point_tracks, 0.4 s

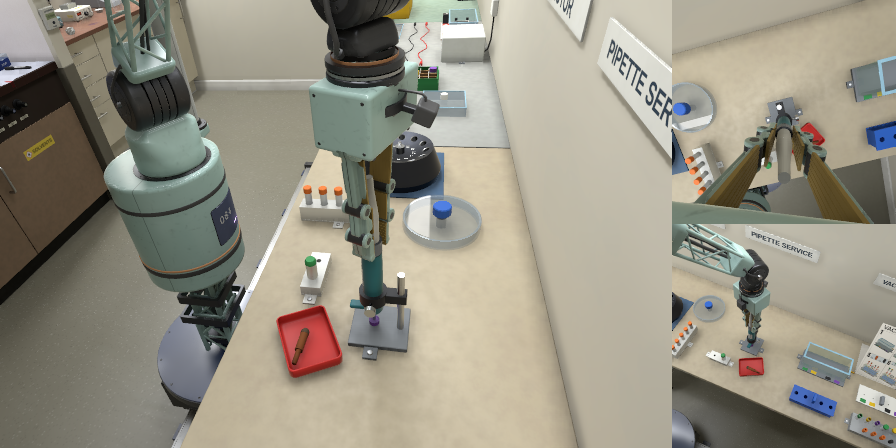R 51 18 649, 8 79 61, -55 54 -63, 30. Base. Camera 622, -8 -79 -61
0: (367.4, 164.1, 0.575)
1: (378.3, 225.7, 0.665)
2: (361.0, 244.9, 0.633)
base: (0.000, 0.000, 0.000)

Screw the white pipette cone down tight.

0: (367.2, 163.4, 0.575)
1: (380.5, 222.5, 0.669)
2: (358.4, 247.4, 0.627)
